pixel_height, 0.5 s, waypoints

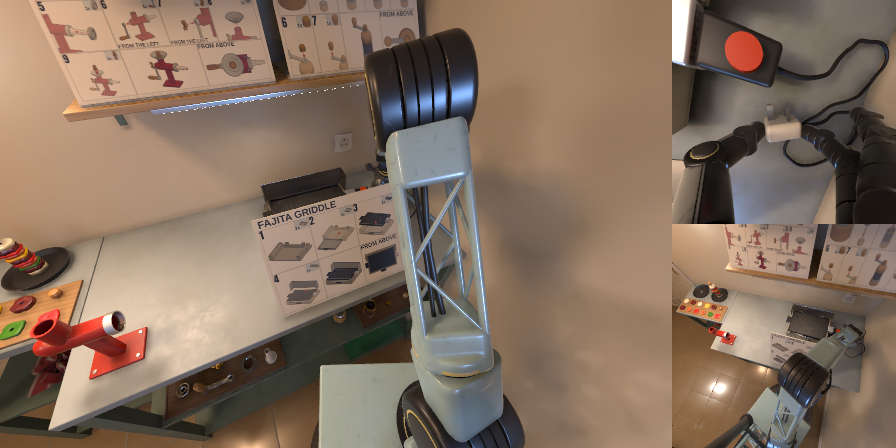R 197 650 750, 11 97 22, 78 -22 58, 44, tips 0 -36 176, 30 95 176, 0 31 178, -30 95 176. Base. Camera 703, 0 72 69, 100 0 0

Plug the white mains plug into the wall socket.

R383201051497501496485t500509498i500500500m500488497 B500500500
